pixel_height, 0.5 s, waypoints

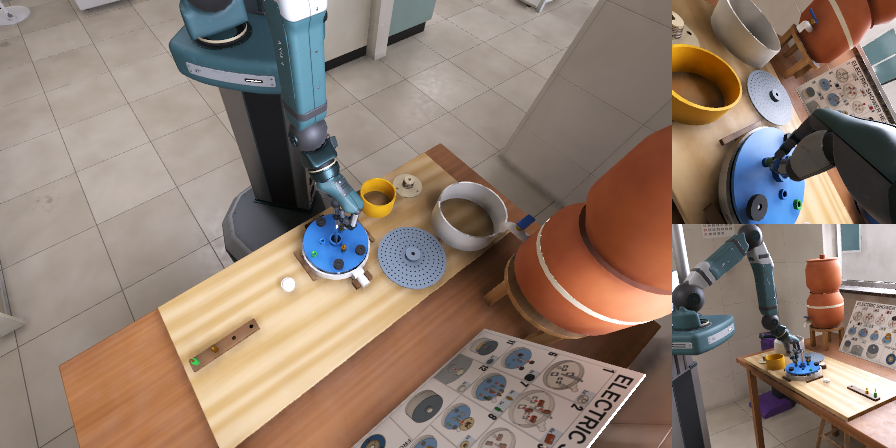R 26 659 400, -12 98 -16, 80 0 -60, 0, tips 15 37 125, 16 55 126, 7 44 74. Base. Camera 748, 1 86 52, 100 -2 0

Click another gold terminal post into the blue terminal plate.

R340224077500500500500t500503498i501494498m500500496
